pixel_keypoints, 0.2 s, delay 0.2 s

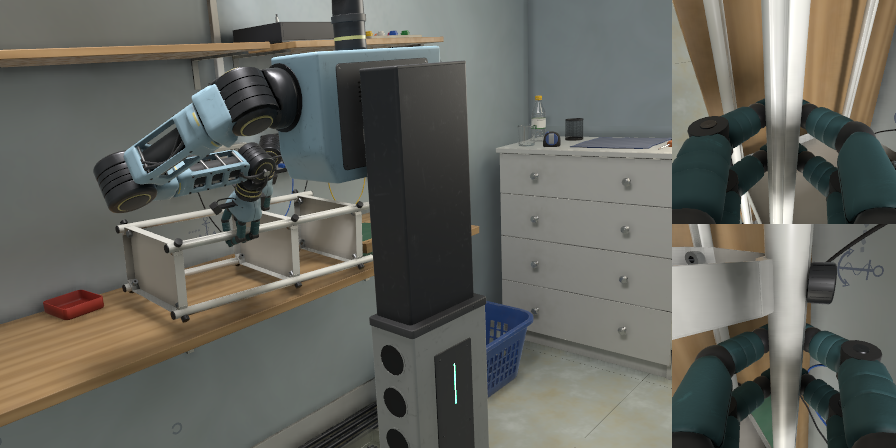R -247 -43 1832, -33 70 64, -57 -68 46, 0, tips 18 -2 130, 19 6 131, -19 5 131, -19 -3 128. L -235 34 1499, -28 76 59, -59 -62 52, 0, tips 19 3 130, 19 -5 131, -19 -4 130, -19 4 130. Base. Camera 1346, -8 -97 -23

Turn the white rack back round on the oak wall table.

R418431508407478508404471507t501529480i500458461m500458457r500535468 L410457512397513509402520510t499472480i500542459m500541461r500461465 B500500500
